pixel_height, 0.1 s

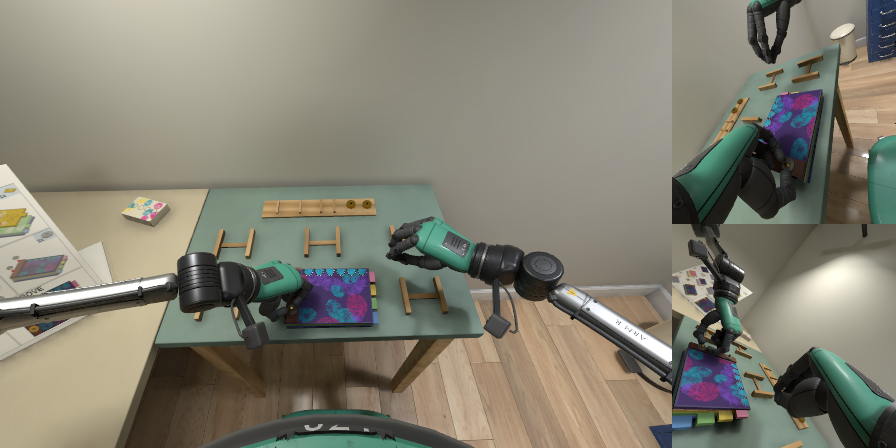R 112 455 303, -54 77 34, -66 -64 39, 0, tips 15 41 124, 22 51 125, 4 50 125, -13 51 122, -27 53 109. L -89 536 231, 3 100 -5, -74 -2 -67, 5, tips 17 -32 107, 19 -60 108, 7 -44 67, -10 -42 60, -22 -40 55. Base. Head 0 48. Camera 565, 0 77 64, 100 0 0

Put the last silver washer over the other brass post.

R394253110t501504499i499496498m500499500r500500500l500500500 L290307029500500500497t501499499i500502499m500500500r500500501l500500500 B500500500 E499500
